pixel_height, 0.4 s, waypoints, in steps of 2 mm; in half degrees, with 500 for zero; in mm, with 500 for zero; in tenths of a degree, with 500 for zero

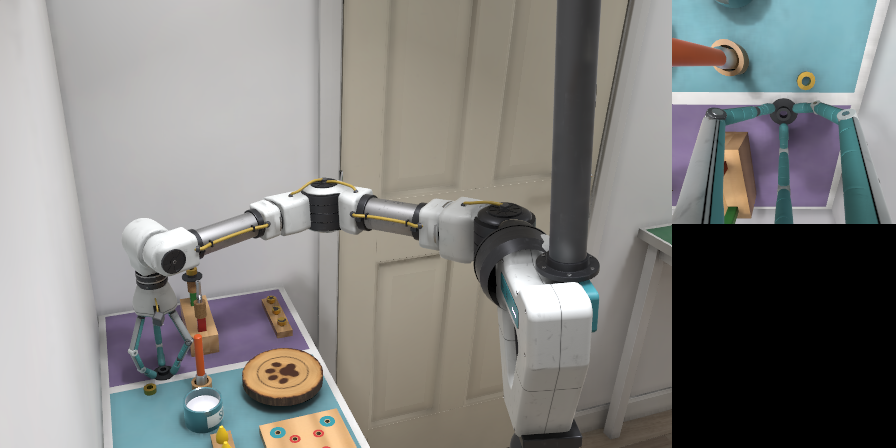R -345 851 1108, 0 100 0, -98 0 18, 31, tips 0 -23 199, 19 11 199, -18 10 199. Base. Camera 1664, 1 42 91, 100 -2 0

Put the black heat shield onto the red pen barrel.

R161353423500500500485t500517495i479488492m521489492 B500500500
